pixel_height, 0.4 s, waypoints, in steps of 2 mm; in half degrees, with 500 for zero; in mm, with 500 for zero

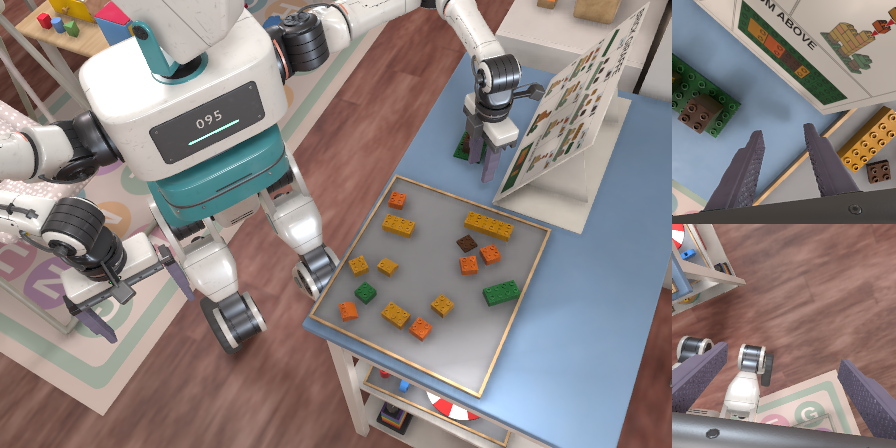R -405 839 415, 0 100 0, -86 0 -50, 128. L 201 1001 802, -3 100 -1, 36 0 -93, 46. Camera 1829, -9 82 56, 99 11 0

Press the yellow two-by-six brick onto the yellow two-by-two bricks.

R149312495 L484195409500556497500
